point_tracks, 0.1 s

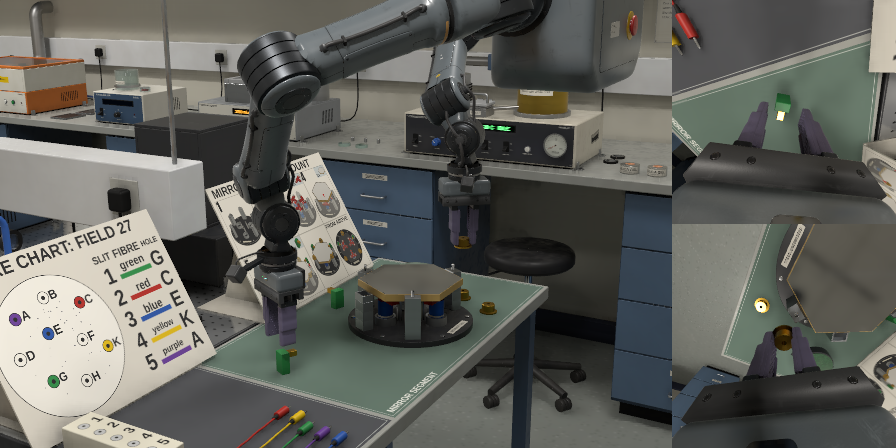R 259 27 1840, 2 96 27, -99 5 -10, 25. L -98 192 1592, 2 96 28, -52 -23 83, 44. Base. Camera 695, -2 -96 -27
0: (463.2, 179.0, 1.807)
1: (473.0, 235.9, 1.842)
2: (451.5, 237.1, 1.838)
10: (276.7, 267.4, 1.559)
11: (271.0, 326.1, 1.618)
12: (287.9, 338.0, 1.565)
base: (0.000, 0.000, 0.000)

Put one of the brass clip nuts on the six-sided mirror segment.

0: (454.8, 185.6, 1.797)
1: (458.4, 242.7, 1.833)
2: (449.6, 244.1, 1.826)
10: (276.7, 267.4, 1.558)
11: (271.0, 326.2, 1.618)
12: (288.0, 338.0, 1.565)
